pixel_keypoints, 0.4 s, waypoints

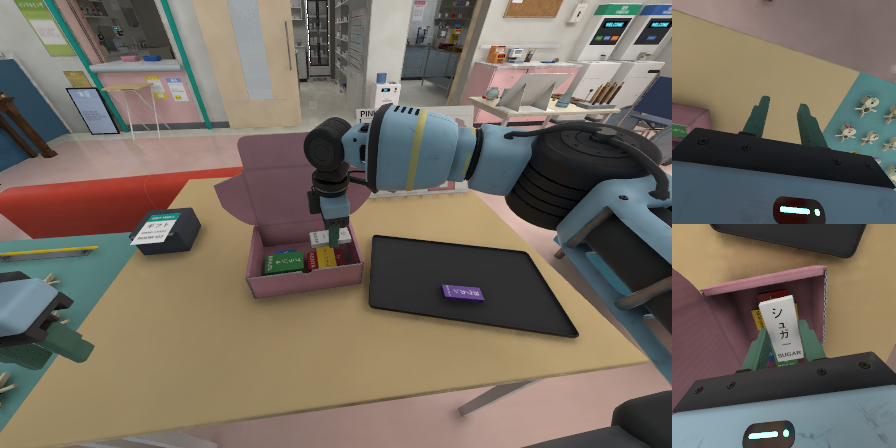R -11 24 508, -1 75 66, 23 64 -73, 39. L -354 166 285, 1 75 66, -99 12 -12, 40. Base. Head -9 41. Camera 1252, 0 -75 -66

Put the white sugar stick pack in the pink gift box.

R445452508453507503453530512 L128621499197699500249686500 B500500500
